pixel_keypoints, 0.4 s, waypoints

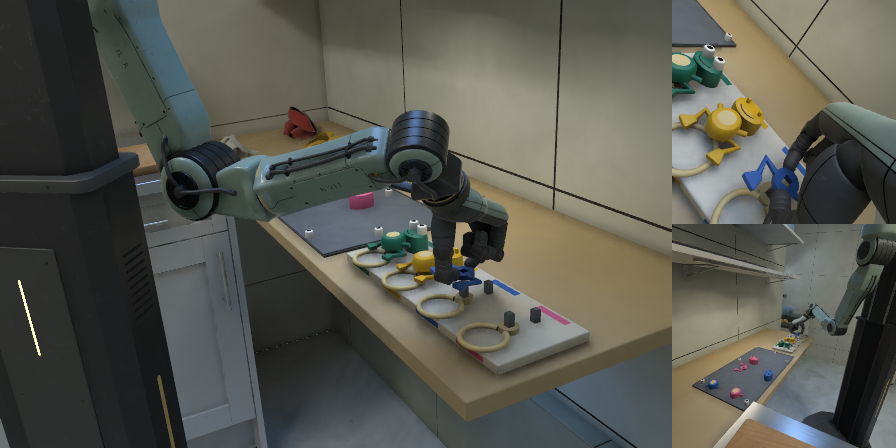R 189 77 975, 7 93 37, 71 -31 64, 14, tips 22 33 129, 24 78 131, 8 54 76, -13 52 68. Base. Camera 493, -8 -93 -36

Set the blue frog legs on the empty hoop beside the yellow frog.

R625469503621587507630578498t501511496i501490496m500500500r500499501 B500500500
